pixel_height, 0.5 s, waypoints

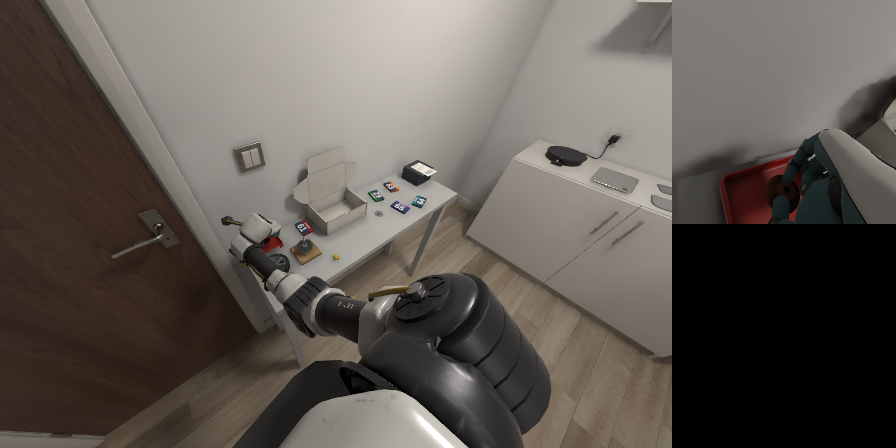R -273 667 573, -21 98 3, 13 0 99, 7, tips 18 31 106, 18 61 108, 6 45 64, -10 43 57, -21 41 52. Base. Head -48 45. Camera 708, 1 71 71, 100 -1 0

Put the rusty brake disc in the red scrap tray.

R264241030501500500493t499503498i501494497m500500499r500500499l500500500 B500499500
